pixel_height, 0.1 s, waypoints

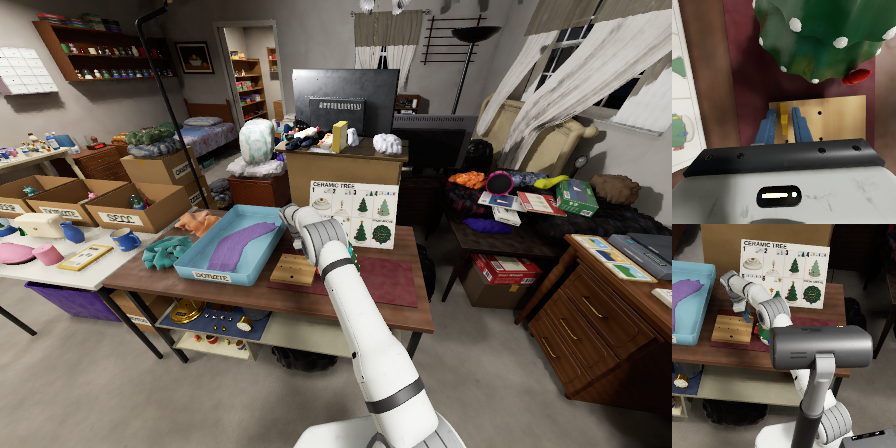R -98 666 713, 34 94 -7, -16 -1 -99, 23. Camera 715, 0 57 82, 100 0 0

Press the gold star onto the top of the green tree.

R312256049500498500477
